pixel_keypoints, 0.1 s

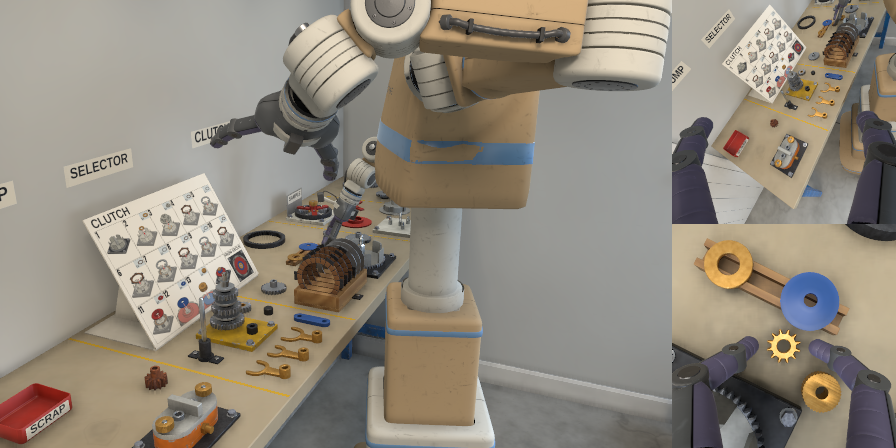R -31 60 1756, -45 85 28, -2 -32 95, 45, tips 0 -31 146, 0 31 147. L -77 -85 772, -31 25 92, 94 25 24, 126, tips 0 75 146, 0 -74 147. Base. Camera 1511, 0 -95 -32

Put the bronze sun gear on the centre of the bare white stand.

R507481502488539505488529499t500505500i500495500 L463340500 B500500500
